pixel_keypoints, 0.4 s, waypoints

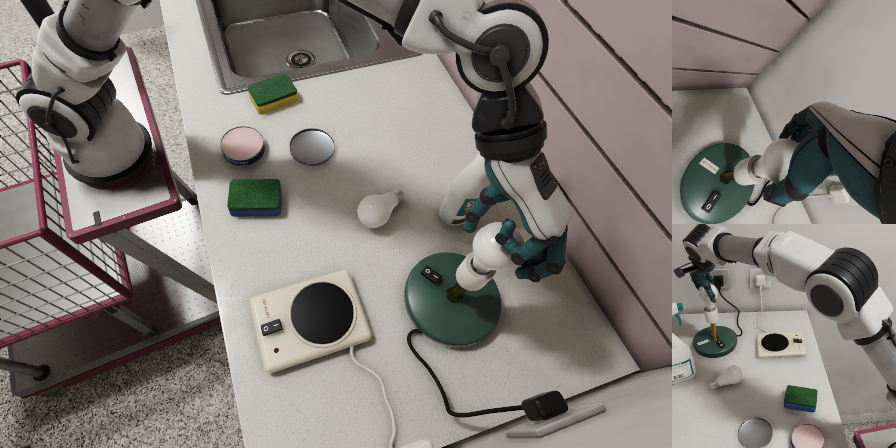R 202 26 494, -19 60 78, 73 61 -30, 65, tips 15 6 124, 24 87 126, 6 87 125, -10 40 64. Camera 657, 3 -48 -88

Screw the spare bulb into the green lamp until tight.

R698420507629533469691525533t500500500i500500500m500500500r500500501
